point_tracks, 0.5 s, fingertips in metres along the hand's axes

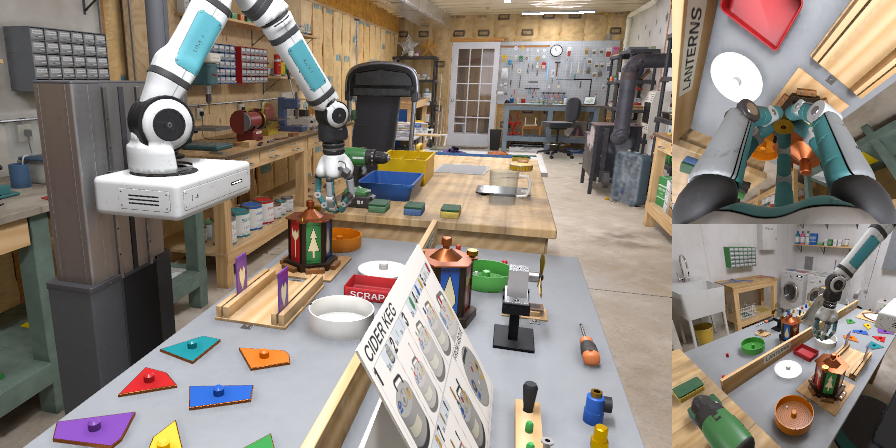R 3 -47 1498, 5 94 34, -80 -16 58, 19, tips 0 -16 146, 15 -5 146, 11 14 146, -12 16 146, -18 -6 146. Base. Camera 554, 1 -97 -26
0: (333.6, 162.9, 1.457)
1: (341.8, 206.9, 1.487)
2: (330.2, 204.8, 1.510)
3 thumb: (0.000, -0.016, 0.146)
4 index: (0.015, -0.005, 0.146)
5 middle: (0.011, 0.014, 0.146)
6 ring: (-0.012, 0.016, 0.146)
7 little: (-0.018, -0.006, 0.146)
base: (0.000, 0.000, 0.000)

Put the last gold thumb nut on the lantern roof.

0: (301.6, 150.5, 1.503)
1: (307.9, 192.6, 1.542)
2: (299.7, 191.9, 1.551)
3 thumb: (0.000, -0.006, 0.140)
4 index: (0.000, 0.000, 0.136)
5 middle: (-0.001, 0.002, 0.137)
6 ring: (-0.002, 0.003, 0.137)
7 little: (-0.004, 0.001, 0.138)
